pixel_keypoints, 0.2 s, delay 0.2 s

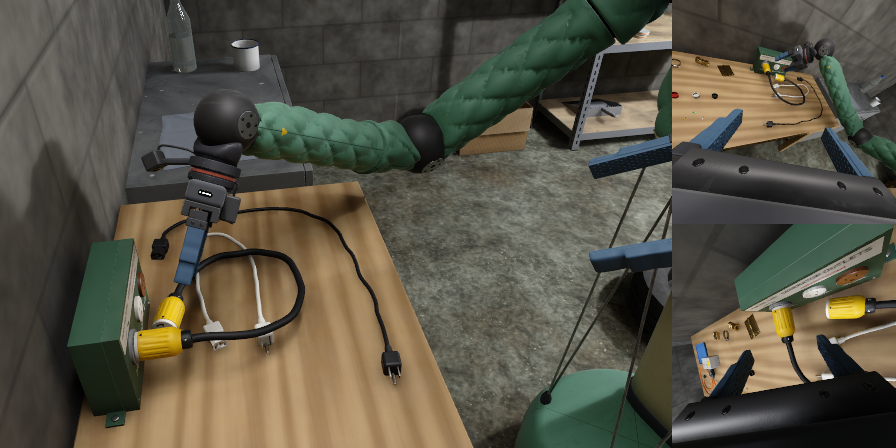R -200 63 788, -25 97 -1, -16 -3 99, 88. L 253 -13 548, -79 20 58, 26 -74 62, 110. Camera 1479, 0 -82 -58

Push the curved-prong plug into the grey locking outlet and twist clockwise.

R381411477356553492361530492 L890431500764409500768559500
